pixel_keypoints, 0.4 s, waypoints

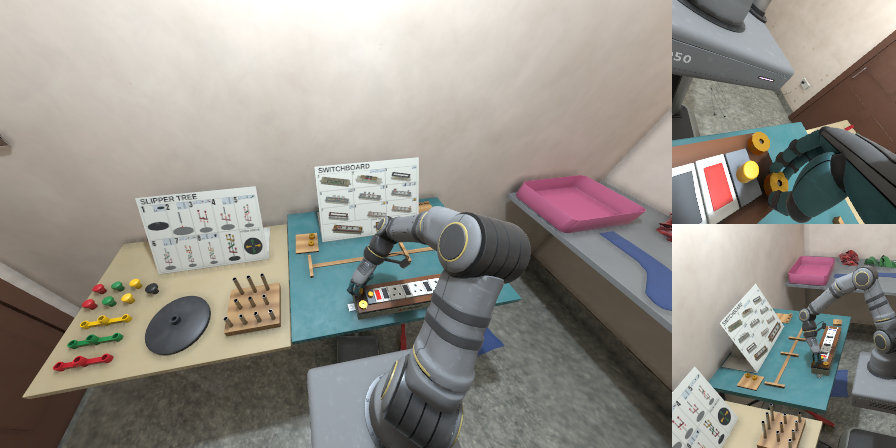R 76 205 697, 0 73 69, -80 42 -44, 14, tips 7 27 103, 21 51 105, 5 56 106. Base. Head -10 44. Camera 695, 0 -72 -69

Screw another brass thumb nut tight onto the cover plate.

R525561502527590505517601500t500499500i500501500m500502500 B500500500
